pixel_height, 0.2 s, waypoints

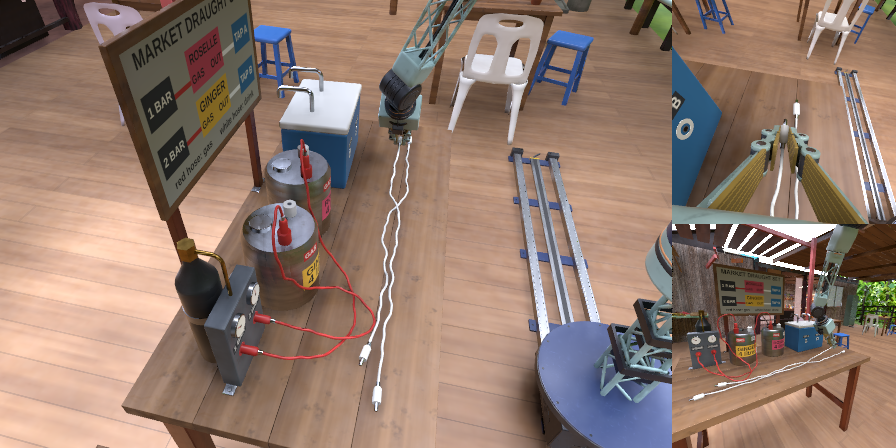R 228 776 1275, 15 80 57, 98 -3 -22, 15. Camera 851, 1 68 73, 100 -1 0

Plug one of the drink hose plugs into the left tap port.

R398137084504484492485
